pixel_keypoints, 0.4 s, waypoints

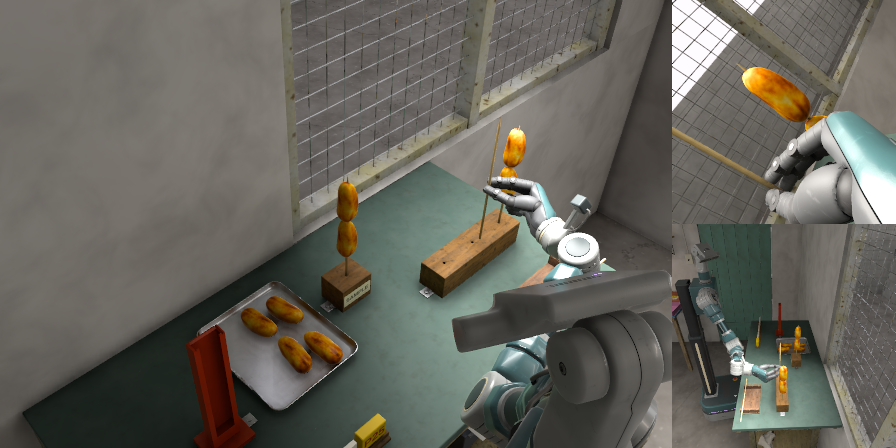R 305 -71 1384, -89 -31 32, 45 -57 69, 1, tips 15 37 125, 24 53 126, 6 54 125, -10 41 61, -21 40 55. Base. Camera 1930, 0 -74 -67

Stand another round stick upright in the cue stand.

R708472506647448507649441504t501507498i499497499m500497499r500500500l500500500 B500500500
